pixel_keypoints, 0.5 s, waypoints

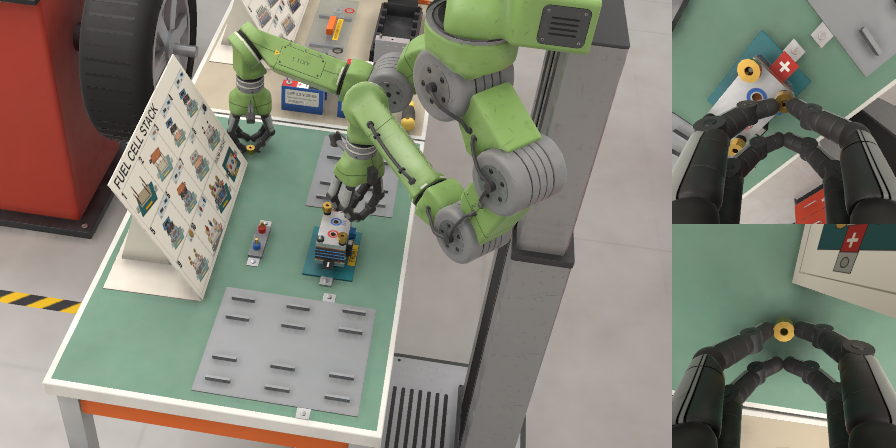R -193 -185 2088, -6 74 67, -99 3 -12, 15, tips 18 -15 147, 18 16 147, -18 6 143, -18 -8 144. L 36 -27 1808, -7 73 68, 83 -34 44, 5, tips 19 9 145, 18 -12 144, -18 -5 144, -18 5 144. Base. Camera 1296, 5 -74 -67

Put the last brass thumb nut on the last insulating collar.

R413311501418376500409377501t500508497i500488496m500499500r500501500 L520413504520483502511486505t499486493i500524490m500518490r500483491 B500500500
